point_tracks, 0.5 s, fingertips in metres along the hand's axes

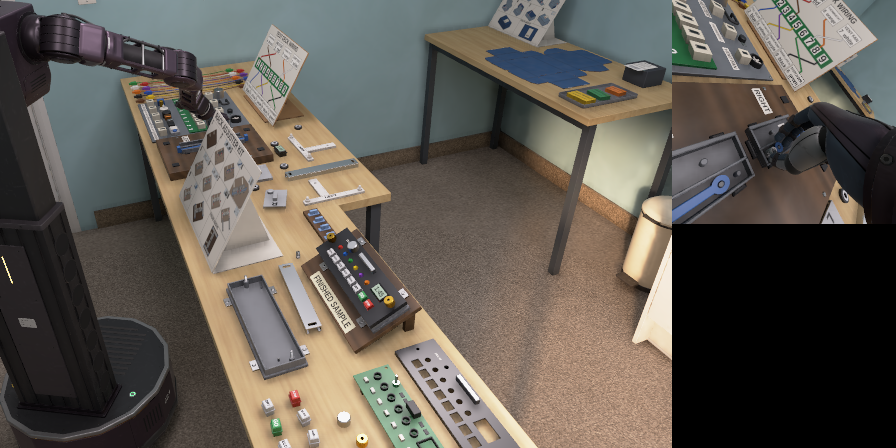R -403 -305 2047, 4 81 59, 60 -49 63, 16, tips 13 25 104, 20 54 106, 5 54 105, -8 33 53, -18 32 48. Base. Camera 1707, 0 -83 -55
0: (212.4, 101.9, 1.976)
1: (214.1, 136.3, 2.036)
2: (221.7, 132.1, 2.059)
3 thumb: (0.013, 0.025, 0.104)
4 index: (0.020, 0.054, 0.106)
5 middle: (0.005, 0.054, 0.105)
6 ring: (-0.008, 0.033, 0.053)
7 little: (-0.018, 0.032, 0.048)
base: (0.000, 0.000, 0.000)

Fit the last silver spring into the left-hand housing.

0: (211.2, 92.4, 1.958)
1: (212.9, 127.4, 2.017)
2: (220.6, 123.3, 2.040)
4 index: (0.020, 0.054, 0.105)
5 middle: (0.006, 0.054, 0.105)
6 ring: (-0.008, 0.033, 0.055)
7 little: (-0.018, 0.033, 0.049)
